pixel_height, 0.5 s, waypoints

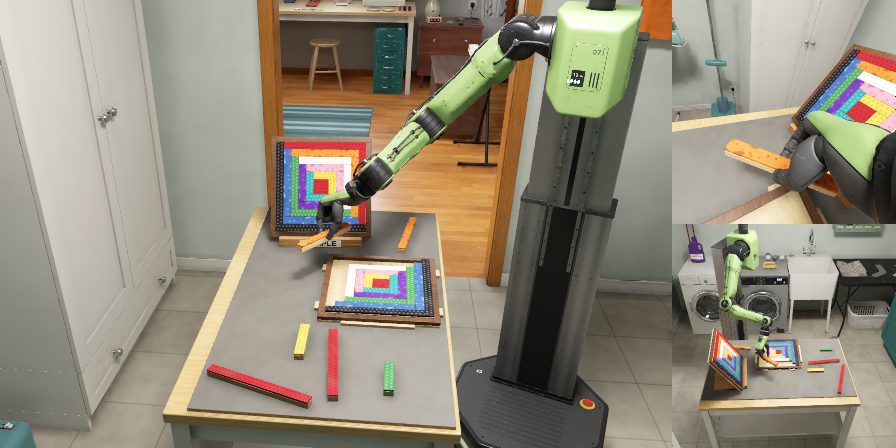R -26 818 1479, -24 94 -24, -68 1 74, 7, tips 15 32 124, 15 63 125, 7 45 62, -10 43 56. Base. Camera 946, 0 47 88, 100 0 0

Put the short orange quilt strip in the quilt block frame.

R366244082478573494493t502516494i503483494m500500500r500500500
